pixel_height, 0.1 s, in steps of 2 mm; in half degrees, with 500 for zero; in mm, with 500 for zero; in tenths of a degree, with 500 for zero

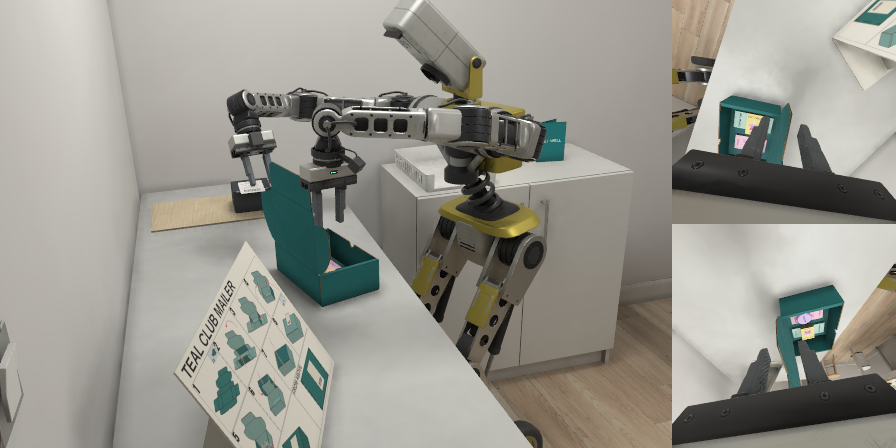R -214 510 1629, 23 84 -48, 89 3 46, 40. L -39 504 1316, -3 100 -2, -87 -4 -50, 40. Base. Camera 1534, -2 37 93, 100 5 0

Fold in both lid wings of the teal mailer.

R260180510497496501500 L329217515500500500500 B500500500
